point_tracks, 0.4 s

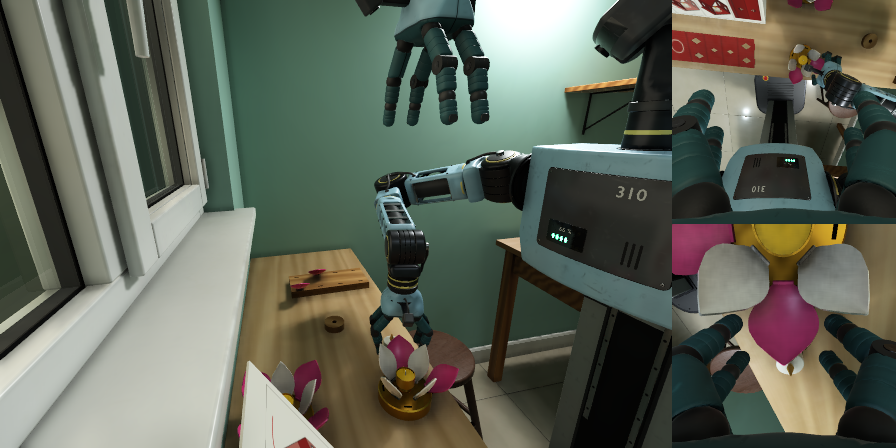R 135 253 658, 2 95 31, -100 0 5, 67, tips 19 -42 131, 19 41 131, -19 41 131, -19 -41 131. L 109 -131 369, 3 95 30, -29 -28 92, 112, tips 19 66 131, 19 -66 131, -19 -66 131, -19 66 131. Base. Camera 498, -3 -95 -30
0: (401.0, 292.2, 0.621)
1: (419.1, 342.4, 0.656)
2: (377.6, 341.5, 0.660)
3: (0.019, -0.042, 0.131)
4: (0.019, 0.041, 0.131)
5: (-0.019, 0.041, 0.131)
6: (-0.019, -0.041, 0.131)
10: (433.5, -5.1, 0.334)
11: (400.0, 115.2, 0.429)
12: (463.9, 109.4, 0.309)
13: (0.019, 0.066, 0.131)
14: (0.019, -0.066, 0.131)
15: (-0.019, -0.066, 0.131)
16: (-0.019, 0.066, 0.131)
base: (0.000, 0.000, 0.000)

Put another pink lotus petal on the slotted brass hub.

0: (384.1, 265.6, 0.638)
1: (402.3, 320.0, 0.659)
2: (363.2, 311.1, 0.691)
4: (0.019, 0.042, 0.131)
10: (433.7, -5.3, 0.333)
11: (400.1, 115.2, 0.429)
12: (464.1, 109.3, 0.309)
